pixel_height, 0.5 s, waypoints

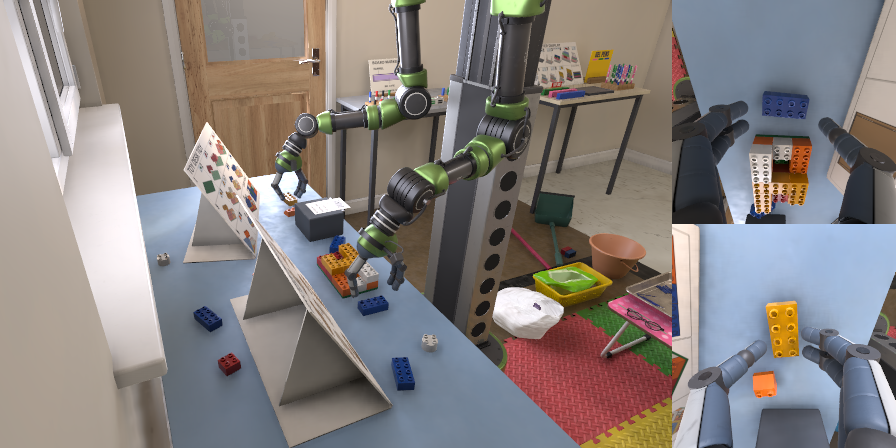R -150 627 1381, 0 100 0, 86 0 51, 38, tips 0 -28 145, 12 27 146, -12 28 146. L 91 597 822, 0 100 0, -92 0 -38, 78, tips 0 48 145, 12 -47 147, -12 -47 147. Base. Camera 660, 0 47 88, 100 -1 0

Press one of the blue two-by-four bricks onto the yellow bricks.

R289196025501500500490t500506501i500494499m500496501 L373285063500501500499t500500500i500499500m500500500 B500500500
